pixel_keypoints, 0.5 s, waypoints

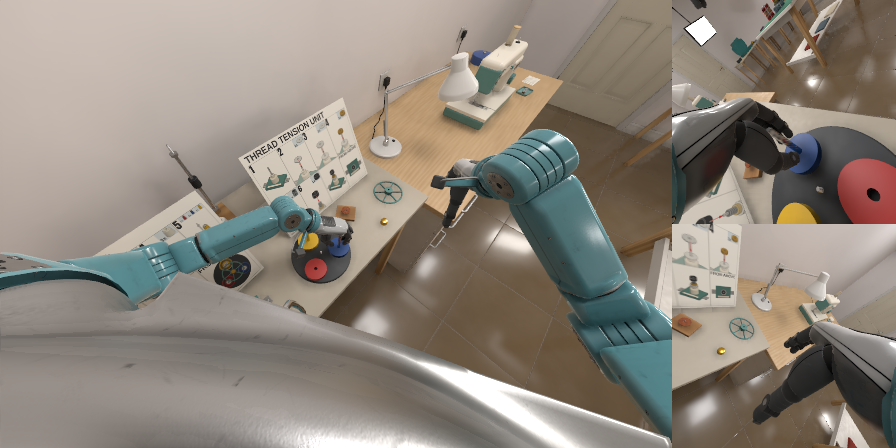R 247 -51 493, 0 54 84, 30 -81 51, 96, tips 15 -12 123, 21 106 124, 4 106 125. L 3 56 698, 8 51 86, -95 29 -9, 24, tips 15 -29 124, 24 -68 125, 7 -69 125. Base. Head 17 58. Camera 1532, 0 -54 -84

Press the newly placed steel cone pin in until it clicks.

R639400500 L500479432492518439512509443t500511501i500493500m500493500 B500500500
